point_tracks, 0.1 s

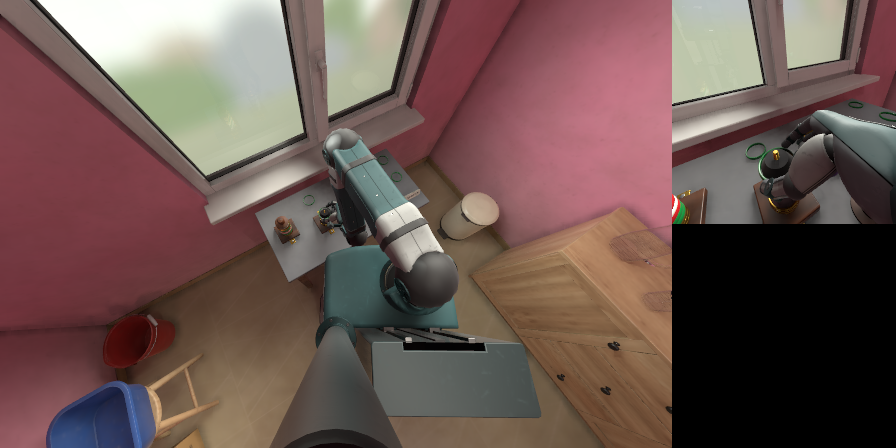R -45 -50 995, -69 6 72, 28 -89 35, 36, tips 16 12 124, 15 82 126, 6 44 71. Camera 1023, 0 -36 -93
0: (344.4, 209.0, 0.909)
1: (323.0, 217.3, 0.985)
2: (326.8, 206.3, 1.005)
3: (0.016, 0.012, 0.124)
4: (0.015, 0.082, 0.126)
5: (0.006, 0.044, 0.071)

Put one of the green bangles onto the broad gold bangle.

0: (344.1, 211.8, 0.935)
1: (323.3, 219.5, 1.012)
2: (326.9, 209.2, 1.031)
3: (0.016, 0.014, 0.124)
4: (0.015, 0.080, 0.126)
